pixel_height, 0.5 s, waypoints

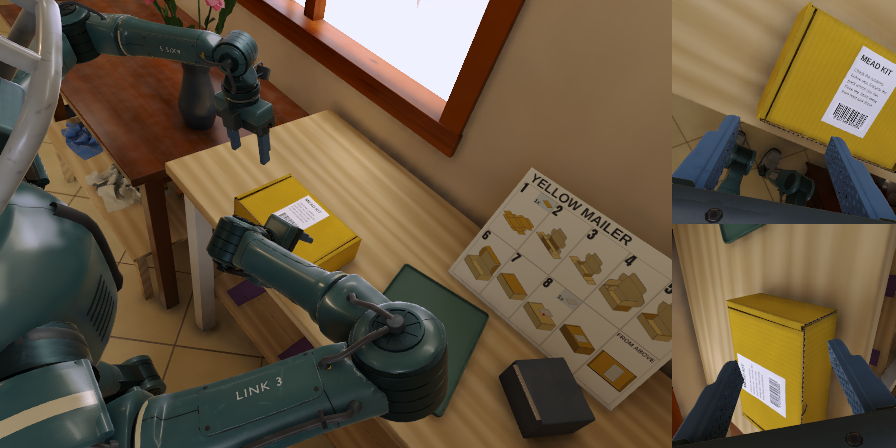R 41 623 501, 46 72 51, -37 68 -63, 70. L -75 571 727, 15 99 2, 82 -11 -57, 70. Base. Camera 773, 13 71 69, 98 -18 0

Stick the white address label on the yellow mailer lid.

R301257163494496503500 L247145206501499499500
